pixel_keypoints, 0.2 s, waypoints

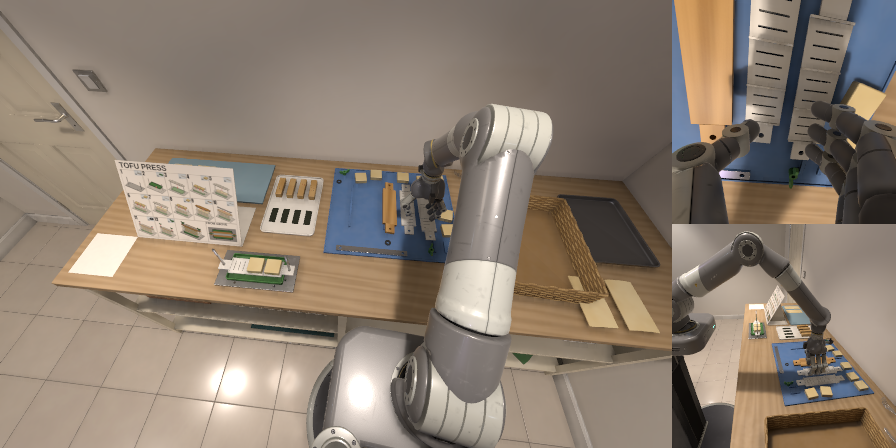R 325 -50 1008, 6 59 80, 100 -5 -4, 59, tips 0 -42 175, 30 40 178, 0 40 178, -30 40 178. Base. Head 10 55. Camera 873, 0 -57 -82

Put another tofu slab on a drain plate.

R602444506583476509607477502t500500500i500500500m500500500r500500500 B500500500 E499500
